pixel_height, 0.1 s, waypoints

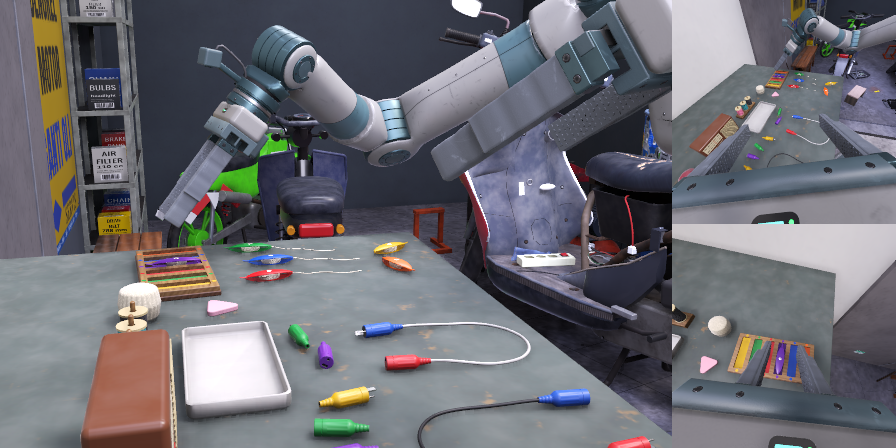R -221 222 925, -59 78 -23, -34 3 94, 47. L 131 73 512, -52 55 65, 76 -4 65, 128. Camera 307, 0 25 97, 100 0 0

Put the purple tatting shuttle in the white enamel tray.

R159228064505504495497 L515142235500500500500
